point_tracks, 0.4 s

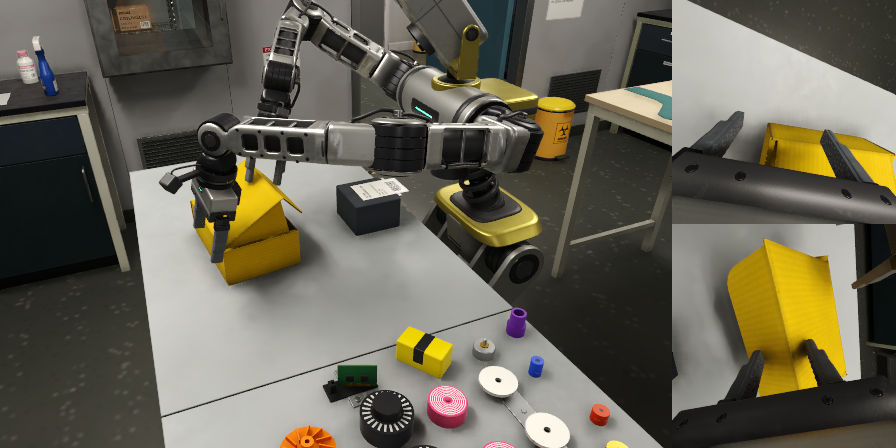R -153 -97 1109, -18 97 17, -84 -6 -54, 54. L -236 26 968, -23 83 51, -46 -56 69, 100. Base. Camera 623, -2 -86 -51
0: (271.4, 119.9, 1.088)
1: (278.3, 178.7, 1.129)
2: (246.3, 175.0, 1.089)
10: (214.1, 180.7, 0.906)
11: (197.8, 219.5, 1.009)
12: (217.0, 256.9, 0.926)
base: (0.000, 0.000, 0.000)

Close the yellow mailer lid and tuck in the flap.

0: (270.9, 120.6, 1.088)
1: (277.8, 179.3, 1.129)
2: (245.9, 175.8, 1.090)
10: (208.0, 184.4, 0.974)
11: (195.8, 221.7, 1.078)
12: (213.4, 255.3, 0.993)
